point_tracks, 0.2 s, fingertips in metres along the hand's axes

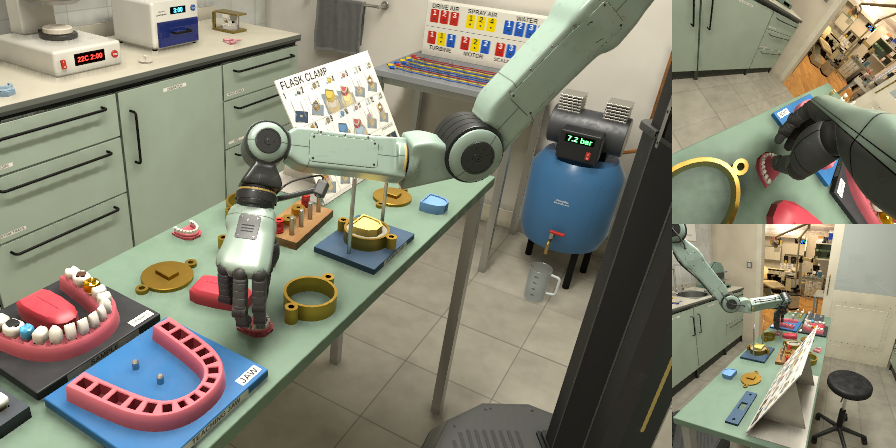R -126 137 964, -6 88 47, -15 46 -87, 19, tips 19 37 149, 31 76 151, 8 75 150, -13 49 78. Base. Camera 1489, 6 -88 -48
0: (255.3, 244.2, 0.907)
1: (258.7, 302.1, 0.981)
2: (252.2, 316.6, 0.947)
3 thumb: (0.019, 0.037, 0.149)
4 index: (0.031, 0.076, 0.151)
5 middle: (0.008, 0.075, 0.150)
6 ring: (-0.013, 0.049, 0.078)
base: (0.000, 0.000, 0.000)

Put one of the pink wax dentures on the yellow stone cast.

0: (256.3, 244.4, 0.906)
1: (263.1, 303.2, 0.979)
2: (249.4, 315.9, 0.948)
4 index: (0.030, 0.076, 0.150)
6 ring: (-0.013, 0.049, 0.079)
